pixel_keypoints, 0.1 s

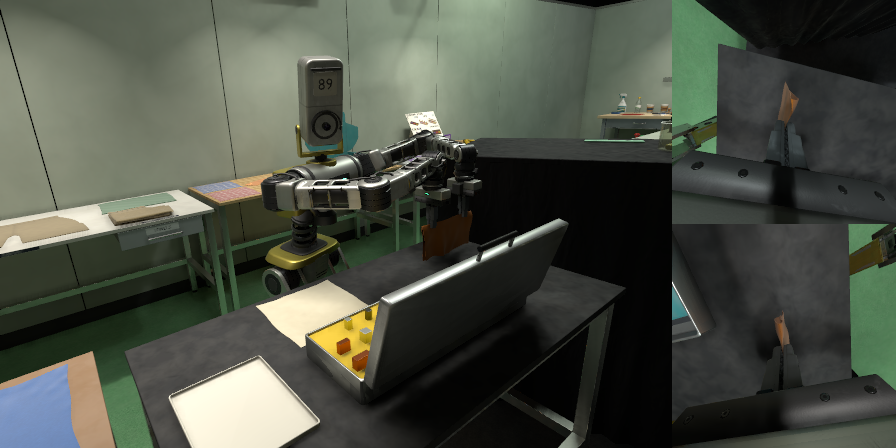R 316 0 1299, 6 95 30, -59 -21 78, 2. L 448 -38 1388, 6 95 30, 59 21 -78, 2. Base. Camera 557, -6 -95 -31

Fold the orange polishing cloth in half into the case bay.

R593433487595488487593487481 L625422487627473488624473482 B500500500
